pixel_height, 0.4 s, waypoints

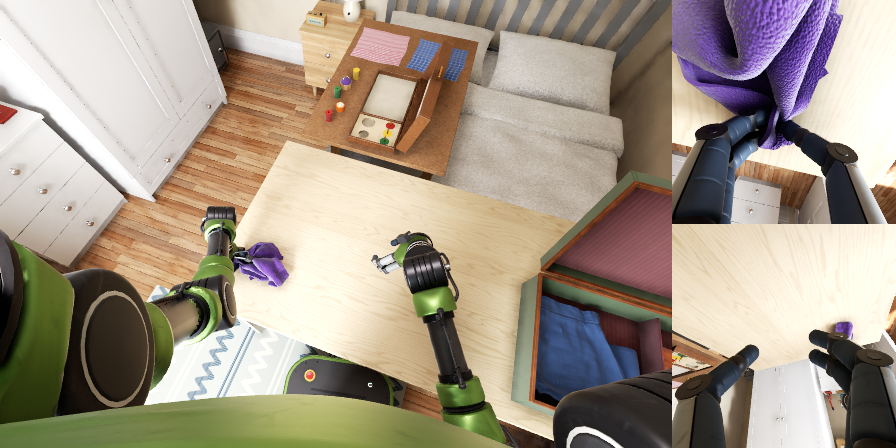R 137 795 336, -38 87 33, -66 0 -75, 52, tips 0 -35 145, 12 34 147, -12 34 146. L -330 1008 378, 2 100 9, -23 9 -97, 2, tips 0 4 143, 12 -17 146, -12 -15 146. Base. Head 8 62. Camera 1029, 0 88 47, 100 0 0

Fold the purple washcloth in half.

R386251234500500500501t500500500i500500500m500500500 L236263037506493500498t500476484i500523491m500523490 B500500500
